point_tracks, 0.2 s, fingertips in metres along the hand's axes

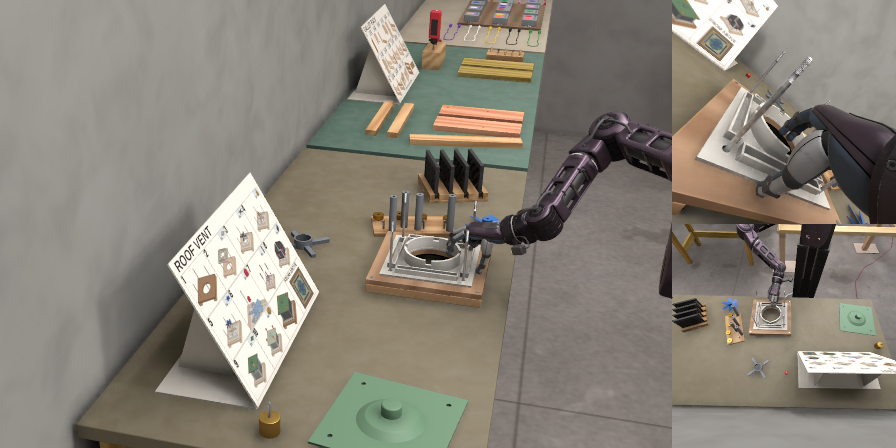R 281 75 1940, -38 74 55, -80 -57 21, 63, tips 13 -2 105, 20 73 105, 5 74 105, -8 33 56, -18 33 50. Base. Camera 951, 2 -90 -43
0: (489.2, 216.6, 1.873)
1: (478.7, 268.1, 1.931)
2: (447.4, 246.4, 1.948)
3 thumb: (0.013, -0.002, 0.105)
4 index: (0.020, 0.073, 0.105)
5 middle: (0.005, 0.074, 0.105)
6 ring: (-0.008, 0.033, 0.056)
7 little: (-0.018, 0.033, 0.050)
base: (0.000, 0.000, 0.000)

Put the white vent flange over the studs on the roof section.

0: (490.3, 208.1, 1.866)
1: (480.4, 260.6, 1.924)
2: (447.5, 237.7, 1.942)
3 thumb: (0.014, -0.006, 0.104)
5 middle: (0.005, 0.073, 0.105)
6 ring: (-0.008, 0.033, 0.055)
7 little: (-0.018, 0.033, 0.051)
